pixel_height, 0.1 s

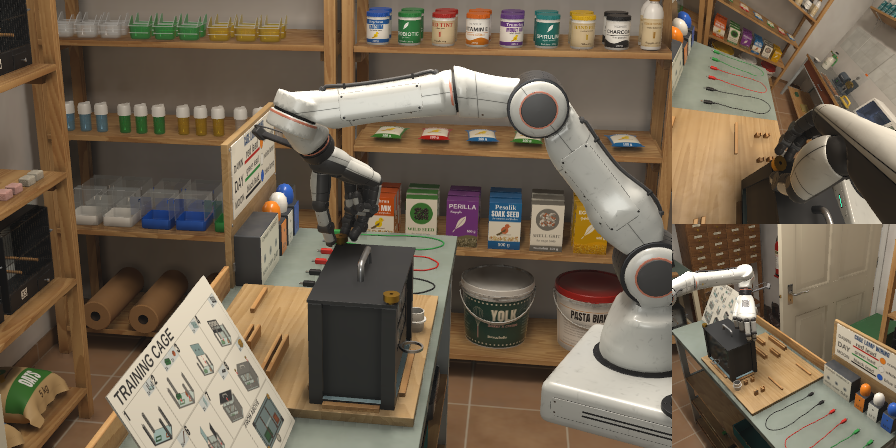R 5 645 1830, 0 100 0, 70 0 71, 29, tips 21 41 177, 33 92 178, 9 92 178, -14 58 87, -31 57 79. Base. Camera 889, 0 32 95, 100 1 0

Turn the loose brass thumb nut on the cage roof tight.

R339232244500500500499t500500500i500499500m500500501r500498505l502498504
